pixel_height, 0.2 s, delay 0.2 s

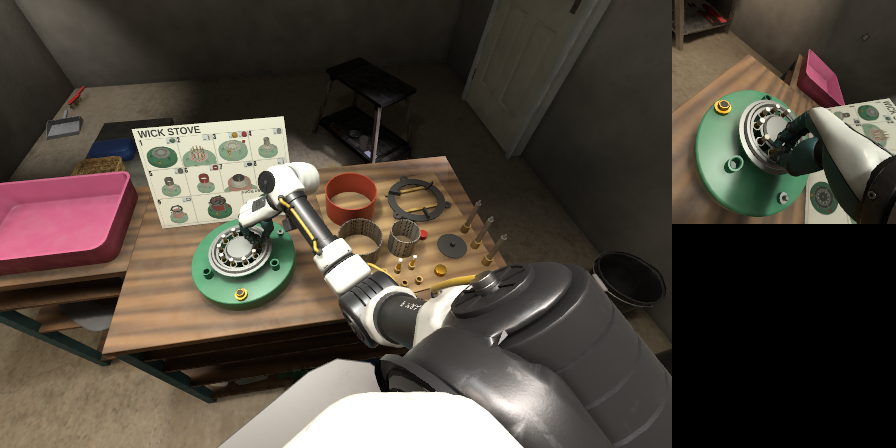R -200 649 464, -9 100 0, -99 -9 -9, 0, tips 15 37 124, 24 54 125, 6 51 124, -10 43 56, -22 41 51. Base. Head -39 52. Camera 775, 0 79 62, 100 0 0

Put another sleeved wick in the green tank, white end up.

R258240116500500500501t501508498i499494498m500498499r500500500l500500500 B500500500 E500500
